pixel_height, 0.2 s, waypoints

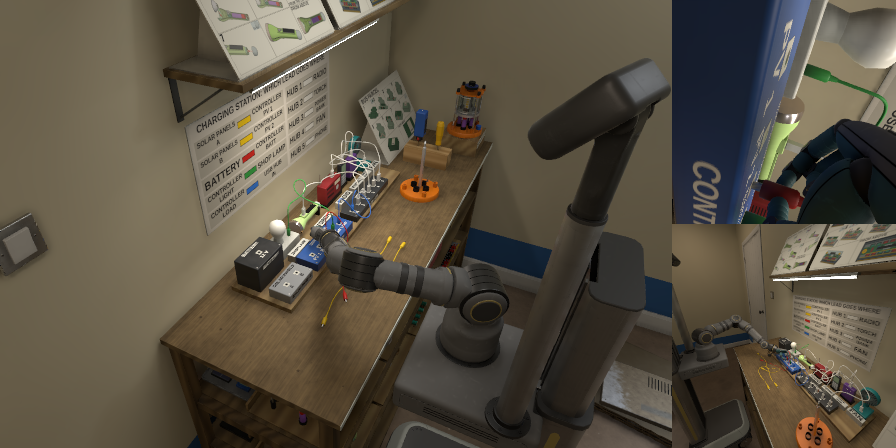R -31 933 1207, 33 48 81, -88 -15 45, 1, tips 13 28 90, 16 45 92, 6 38 52. Base. Camera 1002, 0 60 80, 100 0 0

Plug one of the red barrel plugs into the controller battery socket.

R326232064500500500499t506524484i505479483m500500499 B500500500
